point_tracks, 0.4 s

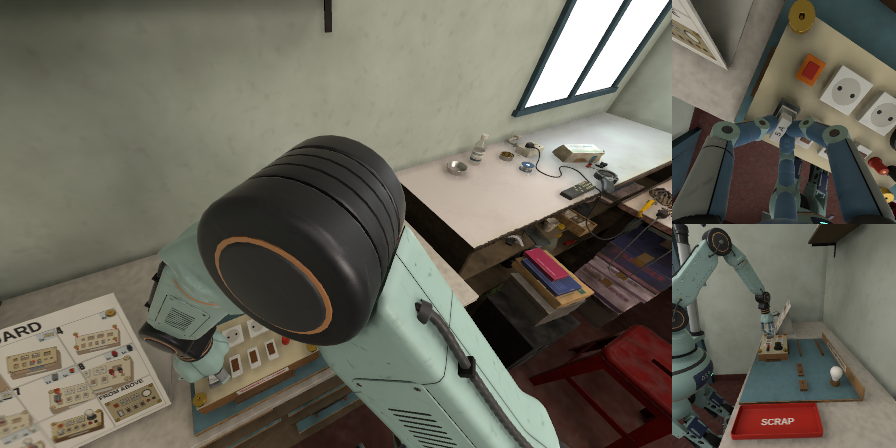R -269 318 577, -12 68 72, 91 -22 36, 8, tips 0 -16 146, 6 7 143, -6 8 142. Base. Camera 732, 0 -71 -70
0: (198.8, 349.5, 0.490)
1: (205.5, 370.6, 0.572)
2: (219.2, 365.3, 0.582)
3: (0.000, -0.016, 0.146)
4: (0.006, 0.007, 0.143)
5: (-0.006, 0.008, 0.142)
base: (0.000, 0.000, 0.000)

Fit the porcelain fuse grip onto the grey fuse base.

0: (199.4, 350.1, 0.492)
1: (207.9, 370.3, 0.575)
2: (217.7, 366.5, 0.582)
3: (0.000, -0.003, 0.139)
4: (-0.002, -0.002, 0.136)
5: (0.001, -0.002, 0.137)
